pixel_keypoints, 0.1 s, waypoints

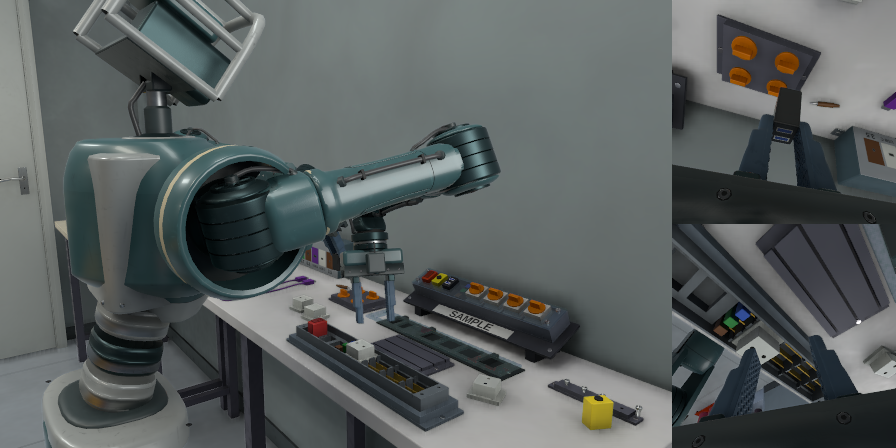R 72 169 965, 6 99 -11, 99 -5 15, 47. L 5 69 1293, 37 80 47, -66 -13 74, 21. Base. Camera 1288, -1 -98 -18

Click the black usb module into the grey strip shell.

R565545451547646469585646454 L479490436497552432502554443 B500499500
